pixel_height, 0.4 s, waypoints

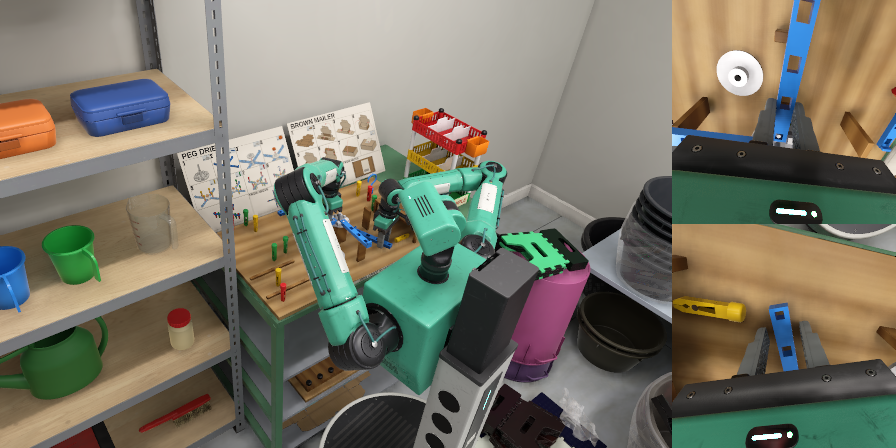R 249 1136 1441, -1 100 1, -52 0 -85, 36. L 40 1051 1418, -1 100 2, -56 -2 83, 18. Base. Camera 1166, 4 60 80, 100 -7 0

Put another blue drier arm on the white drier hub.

R382240030501500500464 L324222114500500499515 B500500500
